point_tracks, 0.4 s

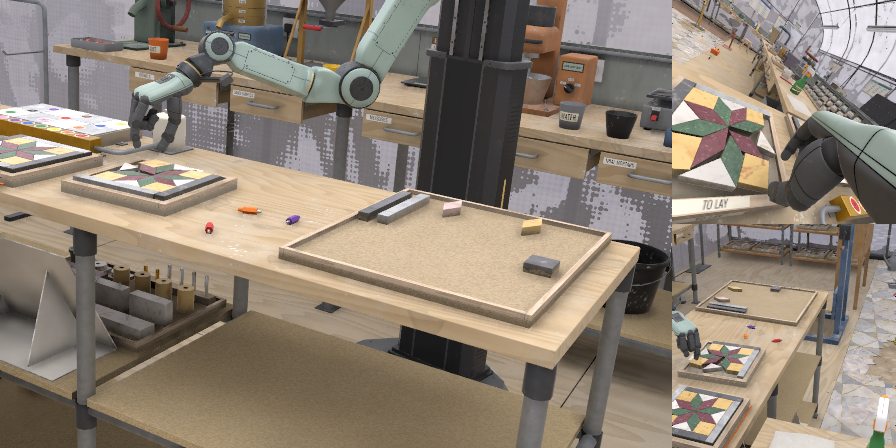R -410 -180 1961, -24 95 19, -79 -7 -61, 23, tips 20 27 149, 20 85 150, 7 52 89, -13 48 79. Base. Camera 535, 8 -95 -31
0: (159.5, 87.7, 1.938)
1: (157.6, 142.4, 1.974)
2: (139.7, 139.9, 1.947)
3: (0.020, 0.027, 0.149)
4: (0.020, 0.085, 0.150)
5: (0.007, 0.052, 0.089)
6: (-0.013, 0.048, 0.079)
base: (0.000, 0.000, 0.000)

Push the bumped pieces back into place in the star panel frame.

0: (159.7, 88.5, 1.937)
1: (158.5, 143.4, 1.975)
2: (139.0, 140.6, 1.946)
3: (0.019, 0.024, 0.148)
4: (0.019, 0.088, 0.149)
5: (0.007, 0.052, 0.090)
